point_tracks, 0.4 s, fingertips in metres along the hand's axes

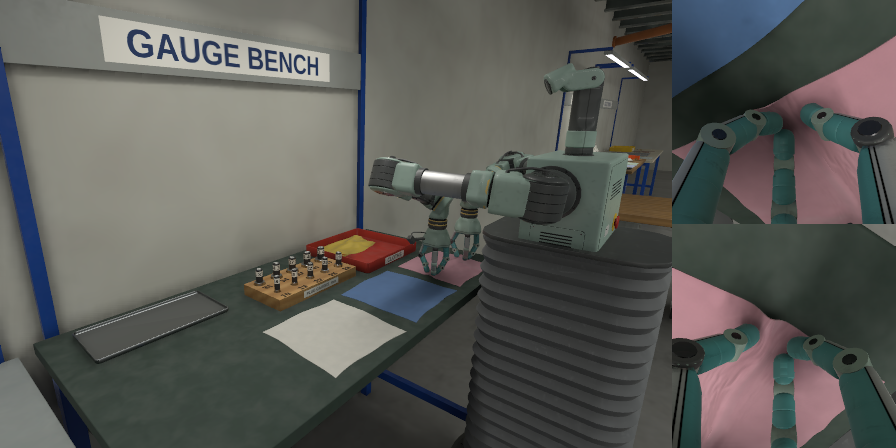R 475 117 1462, 0 96 27, 70 19 -68, 19, tips 0 -31 147, 9 7 147, -9 5 146. L 326 154 1323, -1 96 28, -70 -20 68, 13, tips 0 24 149, 9 -5 146, -8 -5 146. Base. Camera 1372, 0 -97 -26
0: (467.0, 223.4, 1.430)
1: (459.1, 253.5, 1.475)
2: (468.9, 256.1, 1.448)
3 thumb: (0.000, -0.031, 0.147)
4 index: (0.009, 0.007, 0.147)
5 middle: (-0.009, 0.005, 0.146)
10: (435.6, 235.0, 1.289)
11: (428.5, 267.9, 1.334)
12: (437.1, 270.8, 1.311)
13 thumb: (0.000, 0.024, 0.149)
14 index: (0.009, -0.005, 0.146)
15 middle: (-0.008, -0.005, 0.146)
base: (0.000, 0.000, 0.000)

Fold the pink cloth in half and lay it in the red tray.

0: (467.1, 224.0, 1.430)
1: (461.5, 254.7, 1.469)
2: (467.0, 256.2, 1.454)
3 thumb: (0.000, -0.019, 0.147)
4 index: (0.008, 0.005, 0.147)
5 middle: (-0.008, 0.005, 0.147)
10: (435.9, 236.2, 1.289)
11: (430.0, 269.5, 1.330)
12: (437.2, 271.8, 1.311)
13 thumb: (0.000, 0.016, 0.147)
14 index: (0.009, -0.005, 0.147)
15 middle: (-0.008, -0.005, 0.147)
